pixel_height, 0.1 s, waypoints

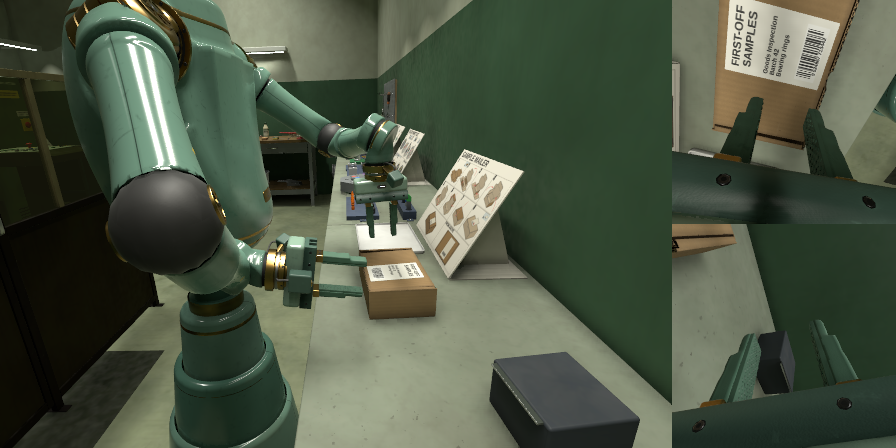R 26 277 558, 99 14 4, 14 -99 0, 45. L 95 272 773, 6 100 0, -100 6 -3, 38. Base. Camera 419, -1 31 95, 100 3 0

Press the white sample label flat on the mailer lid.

R356275142500500500500 L379215164500500498504 B500500500
